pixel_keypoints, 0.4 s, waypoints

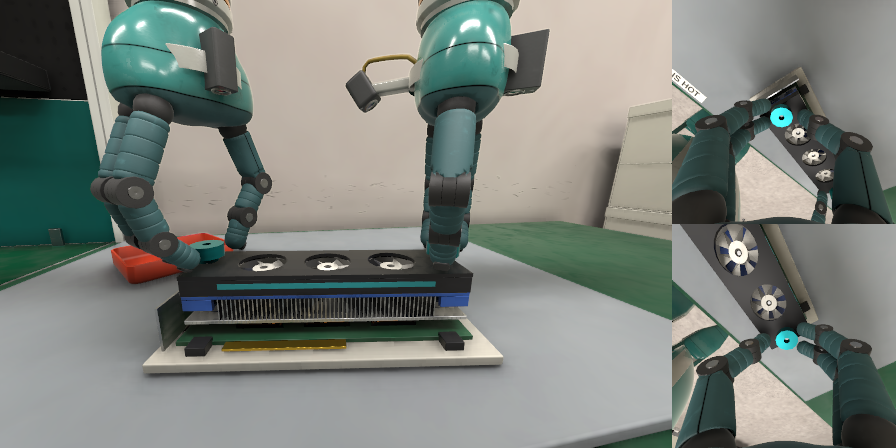R 86 11 191, 1 98 21, 41 -19 89, 29, tips 0 -23 146, 12 22 147, -12 22 146. L -101 11 191, 0 98 21, 54 -18 83, 29, tips 0 24 145, 12 -22 146, -12 -23 147. Base. Camera 140, 0 -98 -20

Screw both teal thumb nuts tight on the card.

R625271505640533496583509512t500500500i500500500m500501500 L351271499375511501364534496t500499500i500500500m500500499
